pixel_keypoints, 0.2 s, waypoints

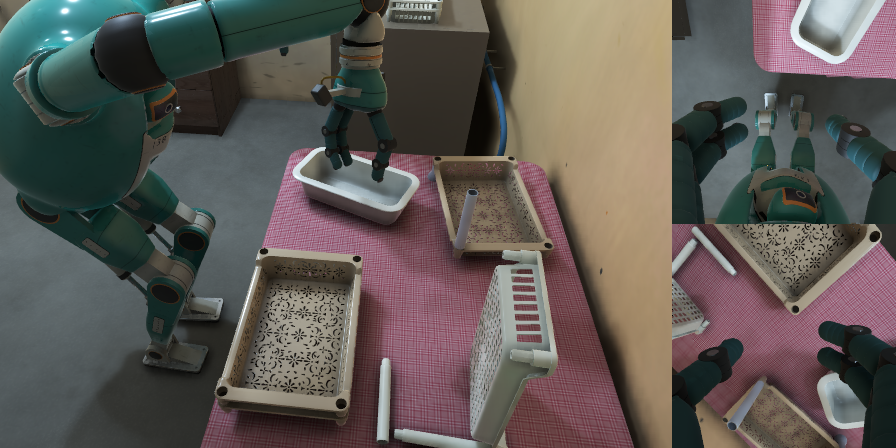R 34 -93 770, 0 89 47, -68 -35 65, 59, tips 0 -41 146, 12 35 147, -12 35 147. L -97 -374 1001, 0 73 68, -11 68 -73, 62, tips 0 42 146, 12 -37 147, -12 -37 147. Camera 1475, 0 -73 -68

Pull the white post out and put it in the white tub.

R538297533557416534524411504t500509499i500495499m500495499 L447134500448233505454212496t500491499i500508499m500508499
